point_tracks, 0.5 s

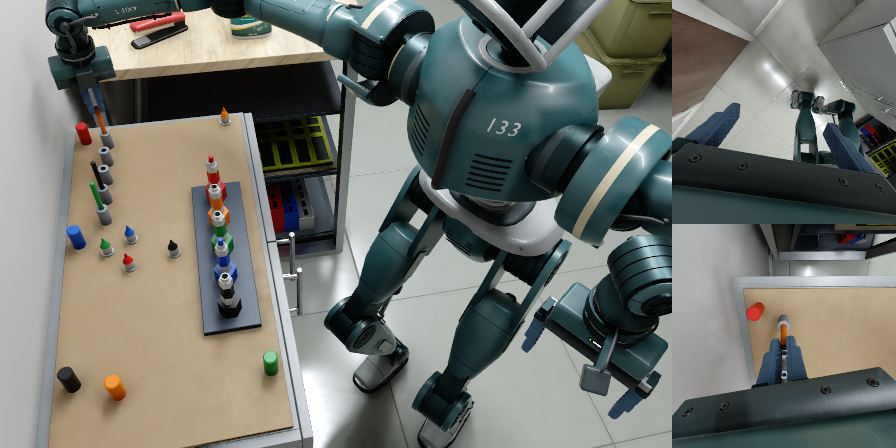R -497 -243 1239, -4 64 77, 91 -30 30, 8. L 288 182 727, -4 64 77, -71 -56 43, 110. Base. Camera 939, 4 -64 -77
0: (77.8, 56.0, 1.147)
1: (87.8, 107.0, 1.235)
2: (101.6, 103.7, 1.244)
10: (611.3, 322.0, 0.635)
11: (526.7, 338.4, 0.755)
12: (621.3, 409.6, 0.699)
base: (0.000, 0.000, 0.000)

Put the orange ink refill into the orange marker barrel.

0: (71.2, 36.1, 1.113)
1: (83.9, 89.6, 1.202)
2: (94.1, 87.2, 1.208)
